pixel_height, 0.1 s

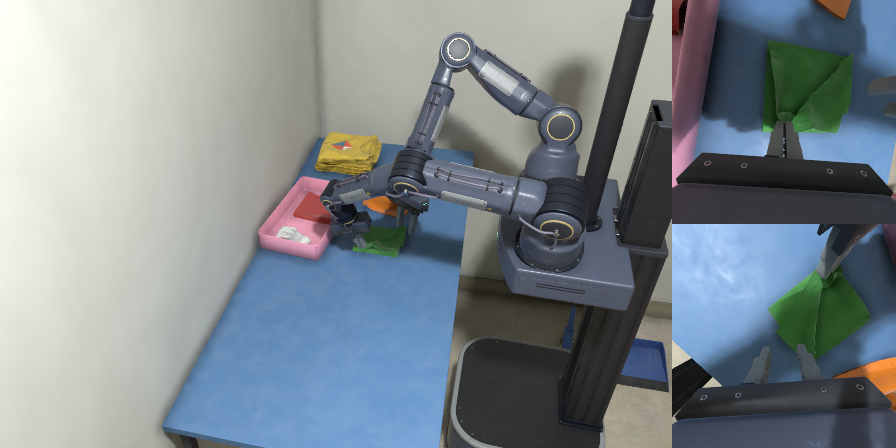R 175 1088 1418, -8 99 -7, -67 -1 74, 37. L 41 1130 1395, 32 93 18, 93 -28 -23, 2. Base. Camera 1159, -2 60 80, 100 3 0

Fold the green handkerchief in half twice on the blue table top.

R403227068498501497503 L360243029500500500498
